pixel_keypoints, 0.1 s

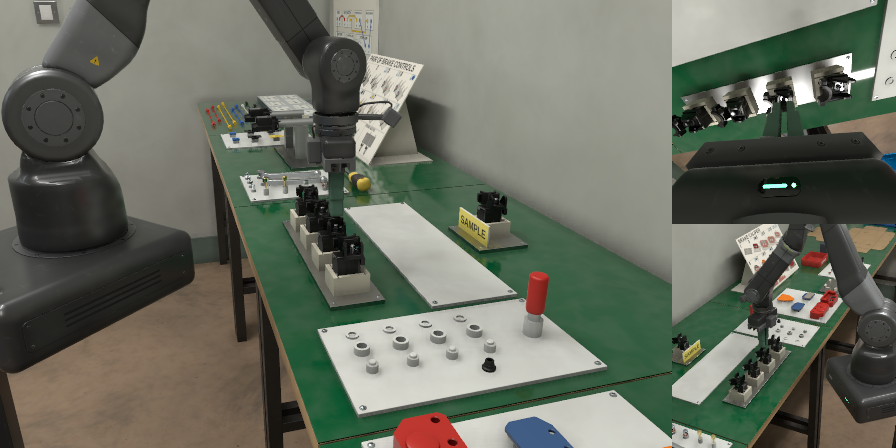R 0 -28 929, 1 94 35, 12 35 -93, 8. Base. Camera 406, 0 -94 -35

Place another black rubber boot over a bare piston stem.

R499368502498474500499481505 B500500500
